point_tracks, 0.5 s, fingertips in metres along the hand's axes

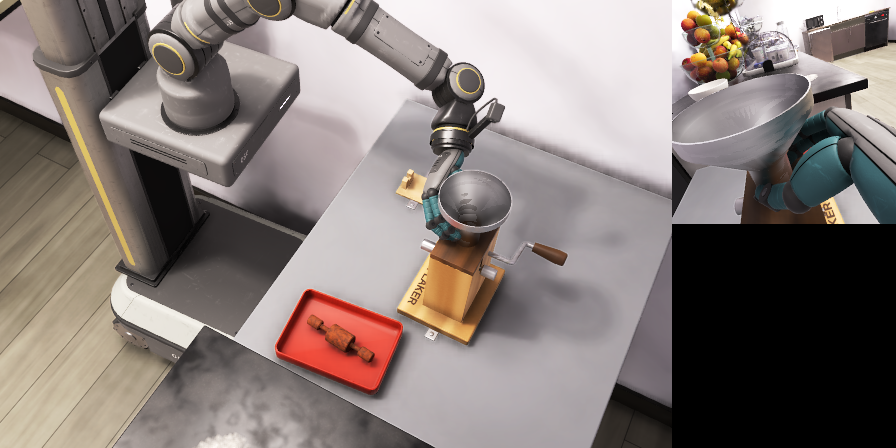R 186 4 1092, 47 88 -3, -85 44 -30, 30, tips 13 16 104, 18 59 105, 4 58 105. Camera 1852, -1 -59 -81
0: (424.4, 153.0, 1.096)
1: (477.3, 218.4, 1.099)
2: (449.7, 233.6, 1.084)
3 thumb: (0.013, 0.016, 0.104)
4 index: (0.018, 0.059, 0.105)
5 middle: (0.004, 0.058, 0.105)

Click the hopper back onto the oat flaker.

0: (423.6, 157.9, 1.106)
1: (471.9, 225.0, 1.107)
2: (452.8, 235.6, 1.097)
3 thumb: (0.014, 0.031, 0.101)
4 index: (0.018, 0.050, 0.103)
5 middle: (0.004, 0.054, 0.104)
